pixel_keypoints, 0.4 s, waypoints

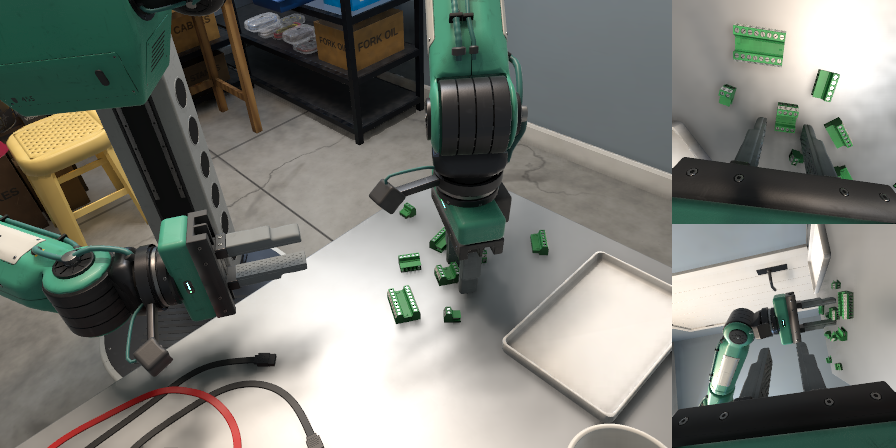R -46 26 536, 98 -21 5, 12 75 65, 29. L 152 54 625, 11 75 65, -12 -64 76, 40. Camera 473, -12 -76 -64

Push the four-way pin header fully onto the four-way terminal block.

R341573499 L630415483619511489632565482
